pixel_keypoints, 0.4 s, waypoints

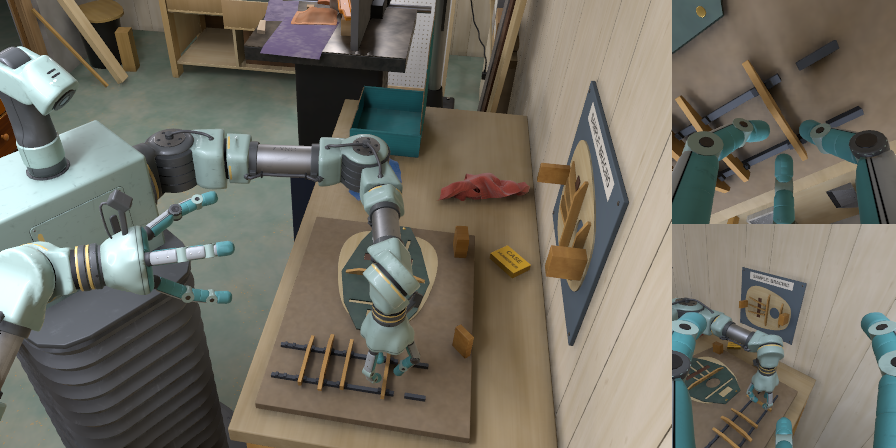R -161 33 844, 95 -14 27, 26 84 -47, 142, tips 0 -82 147, 71 41 147, -71 41 147. L 92 272 1173, 1 76 65, 98 11 -14, 32, tips 0 25 147, 20 -12 147, -20 -12 147. Base. Camera 1033, 0 -76 -65

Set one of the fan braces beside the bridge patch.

R291555500373462500392614500 L550660512556723512537718511t500492500i493504500m506504500 B500500500
